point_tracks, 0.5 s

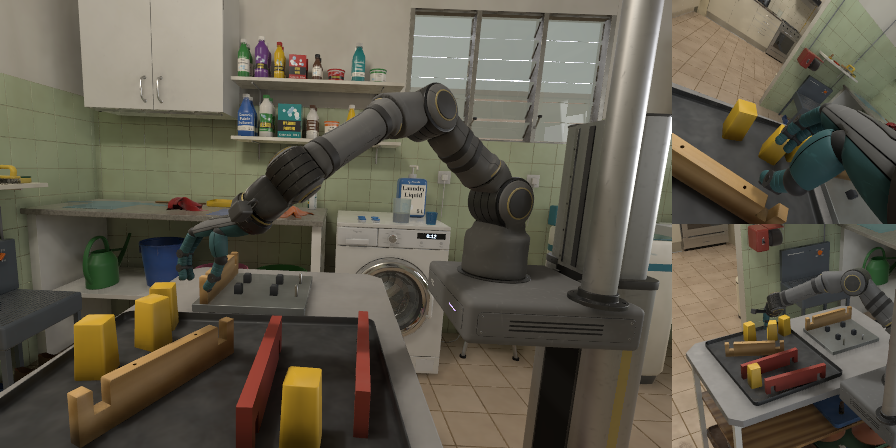R -207 81 543, -29 95 5, -86 -28 43, 34, tips 12 16 104, 18 62 105, 3 63 105. Base. Camera 325, 4 -99 -15
0: (218.6, 200.3, 0.538)
1: (208.9, 283.8, 0.531)
2: (184.0, 271.2, 0.555)
3: (0.012, 0.016, 0.104)
4: (0.018, 0.062, 0.105)
5: (0.003, 0.063, 0.105)
base: (0.000, 0.000, 0.000)

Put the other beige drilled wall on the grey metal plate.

0: (191.6, 244.8, 0.502)
1: (180.1, 334.8, 0.496)
2: (154.7, 318.9, 0.519)
